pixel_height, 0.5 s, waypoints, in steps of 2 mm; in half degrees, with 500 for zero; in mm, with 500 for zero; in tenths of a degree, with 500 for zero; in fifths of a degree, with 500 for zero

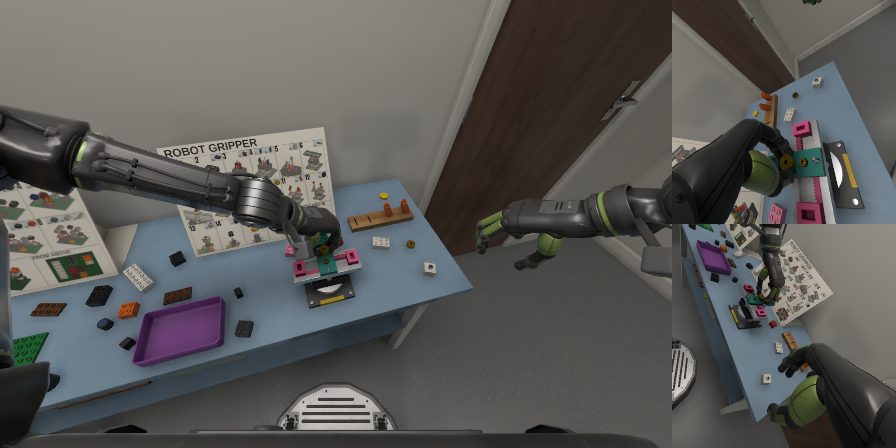R 301 362 243, 0 100 1, -77 0 64, 48, tips 15 16 124, 24 78 125, 7 78 126, -10 40 66, -21 39 59. L -30 453 318, -1 100 1, -80 0 -59, 15, tips 16 -33 124, 24 -62 125, 6 -64 124, -10 -41 57, -22 -41 52. Base. Head 0 49. Camera 1403, 0 75 66, 100 0 0

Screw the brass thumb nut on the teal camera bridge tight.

R501253521t500500500i500500500m500500500r500500500l501500500 L322248475499546499485t501478491i498511496m500512495r500499499l500500500 B500500500 E500500
